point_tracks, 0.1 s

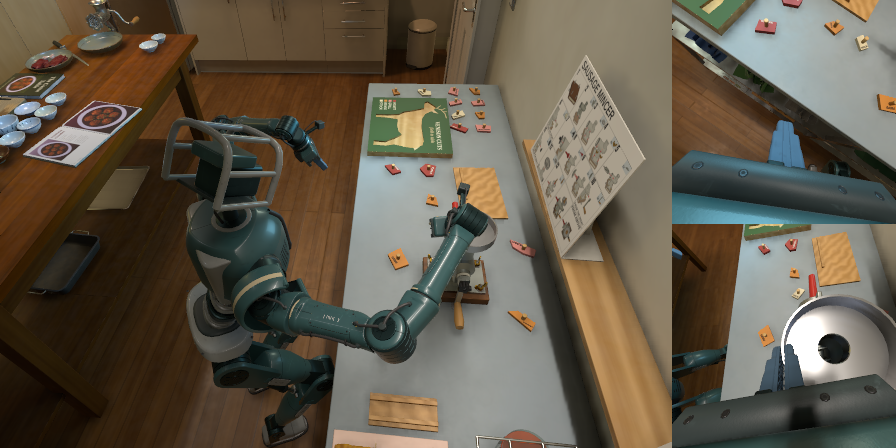R 287 14 1124, 0 10 100, 100 -8 1, 4. L -44 -202 1484, 52 48 71, 28 69 -67, 0. Base. Camera 1118, -5 -69 -73
0: (456.7, 223.9, 1.005)
1: (439.3, 228.6, 1.124)
2: (448.4, 227.9, 1.125)
10: (302.4, 144.0, 1.399)
11: (323.0, 166.7, 1.477)
12: (321.6, 163.3, 1.490)
base: (0.000, 0.000, 0.000)

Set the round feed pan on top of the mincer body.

0: (456.0, 226.3, 1.011)
1: (439.7, 230.6, 1.130)
2: (447.2, 230.0, 1.130)
10: (302.4, 144.1, 1.399)
11: (323.0, 166.9, 1.477)
12: (321.5, 163.4, 1.491)
